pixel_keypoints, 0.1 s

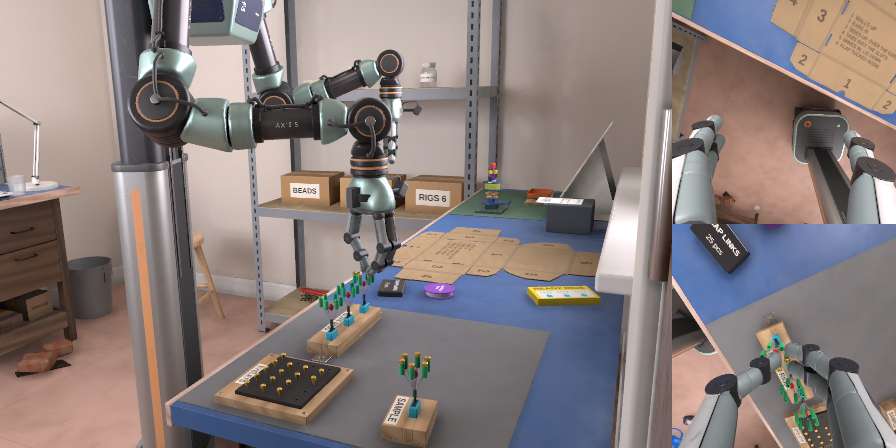R 57 66 994, 3 97 22, 69 15 -71, 4, tips 0 -11 146, 12 9 146, -12 11 147. L 146 -183 1607, 3 98 22, -6 22 -97, 126, tips 0 75 145, 12 -74 147, -12 -74 147. Base. Camera 389, -3 -97 -22

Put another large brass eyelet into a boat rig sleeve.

R532451500527555502540560498t500498500i500502501m500501500 L553327500 B500500500
